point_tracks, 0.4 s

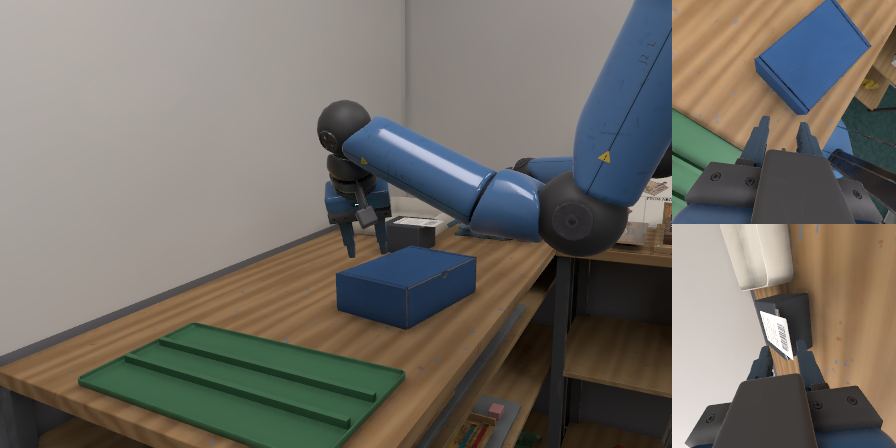R 288 -24 1439, -73 42 54, 46 89 -7, 36. L 50 35 919, 17 74 65, 98 -12 -13, 41. Base. Camera 394, -3 -98 -21
0: (489.5, 192.6, 1.375)
1: (442.9, 204.0, 1.441)
2: (453.3, 223.5, 1.437)
10: (354.9, 186.2, 0.841)
11: (384.6, 242.1, 0.915)
12: (347.7, 246.4, 0.923)
base: (0.000, 0.000, 0.000)

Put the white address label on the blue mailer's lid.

0: (486.0, 194.6, 1.380)
1: (439.7, 205.9, 1.447)
2: (450.1, 225.3, 1.443)
10: (355.0, 186.2, 0.841)
11: (384.6, 242.1, 0.915)
12: (347.7, 246.4, 0.922)
